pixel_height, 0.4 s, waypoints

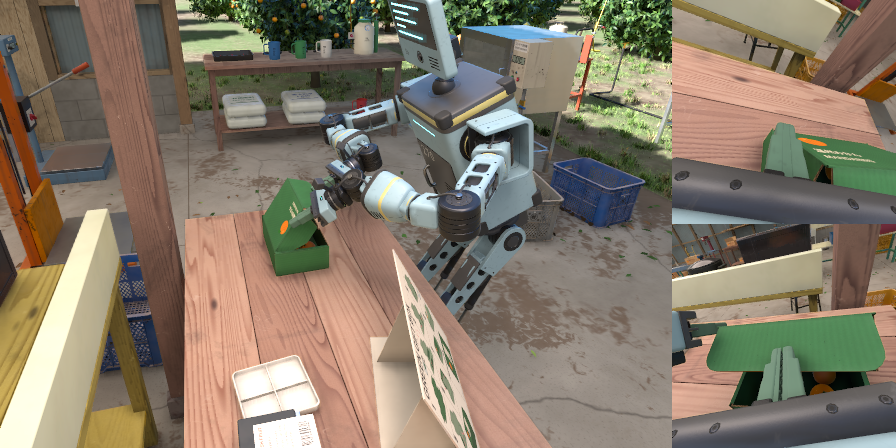R -60 625 1352, -83 33 -45, -48 -1 88, 1. L -114 647 1177, -84 55 -2, -14 -18 97, 0. Base. Camera 835, 0 48 87, 100 0 0

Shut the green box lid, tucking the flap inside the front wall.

R315188210500500500505 L280215183515511470500 B500500500
